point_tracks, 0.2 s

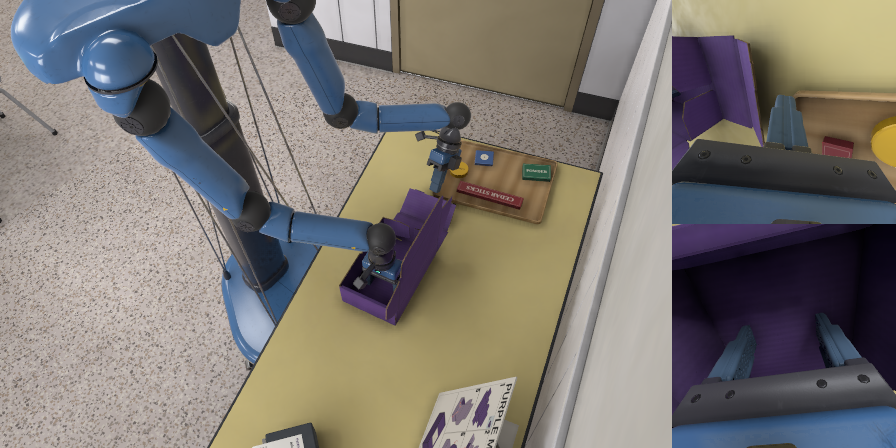R 131 165 1612, 11 58 81, -86 -36 37, 71. L 292 -108 1745, -18 84 51, 67 -28 69, 0. Base. Camera 2189, -11 -58 -81
0: (381.3, 260.5, 1.515)
1: (398.4, 290.6, 1.595)
2: (368.4, 277.3, 1.629)
10: (445.7, 149.1, 1.684)
11: (436.4, 185.3, 1.752)
12: (432.6, 186.9, 1.739)
base: (0.000, 0.000, 0.000)

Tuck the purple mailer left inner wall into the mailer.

0: (381.6, 263.7, 1.527)
1: (398.6, 293.5, 1.607)
2: (368.6, 279.9, 1.641)
10: (444.7, 158.1, 1.693)
11: (435.0, 194.9, 1.755)
12: (432.5, 196.7, 1.739)
